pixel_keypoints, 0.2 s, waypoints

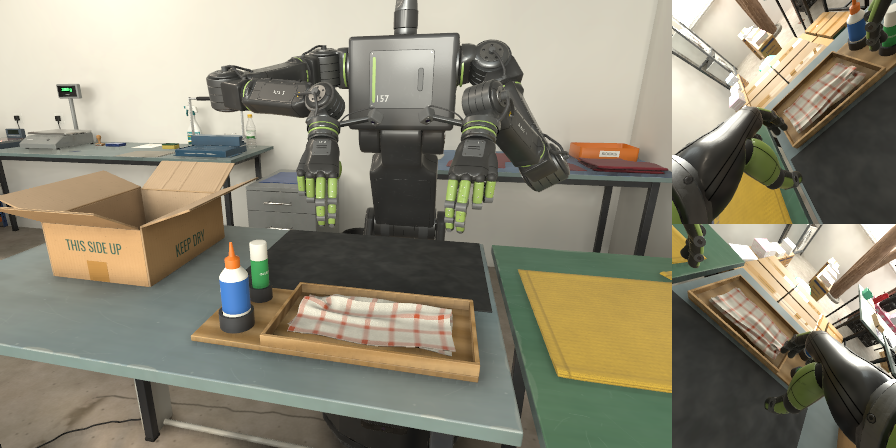R -13 -23 812, 1 95 32, -8 32 -94, 75, tips 15 2 124, 24 92 126, 6 92 125, -10 40 66, -22 39 59. L 218 -11 753, 1 95 31, 39 -28 87, 70, tips 15 -5 124, 24 -89 125, 6 -89 125, -10 -40 66, -21 -39 60. Base. Camera 373, -1 -95 -31

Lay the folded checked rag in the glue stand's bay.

done
